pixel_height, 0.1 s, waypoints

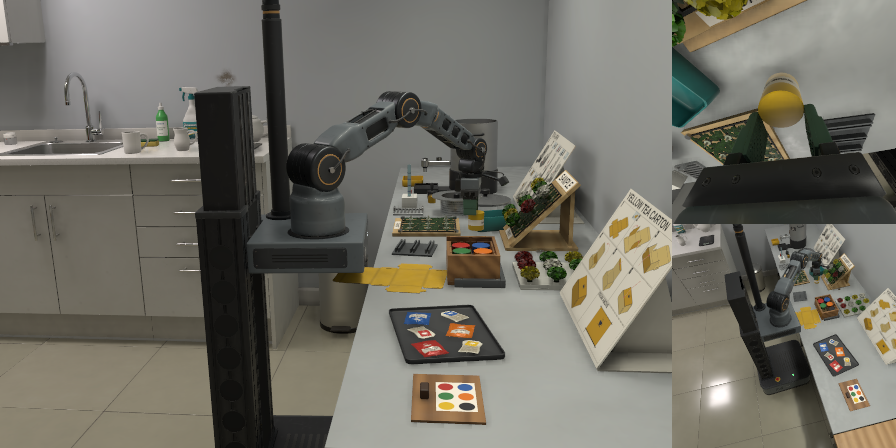R 401 511 2143, 0 100 0, -27 0 -96, 47. Base. Camera 616, -1 25 97, 100 3 0

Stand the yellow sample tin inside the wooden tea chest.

R469195151500499500489 B500500500
